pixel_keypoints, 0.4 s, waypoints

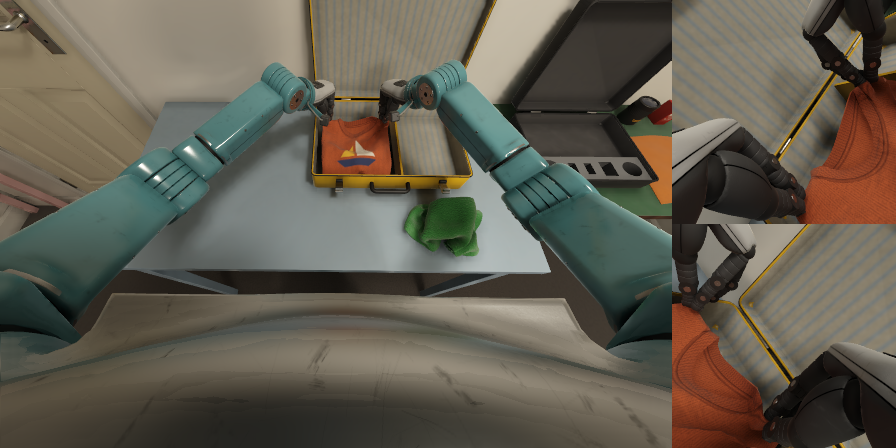R 138 -308 641, -6 25 97, -36 -91 21, 0, tips 15 39 125, 21 50 126, 4 51 126. L -25 -309 644, 10 22 97, -44 89 -16, 0, tips 15 -41 126, 22 -47 125, 4 -50 127. Base. Head 1 66. Camera 554, 0 -41 -91

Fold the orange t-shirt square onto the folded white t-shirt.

R559288540546343535543334534t501515495i499491497m500496498 L483292542489345536493332535t501485495i499507497m501508496 B500500500
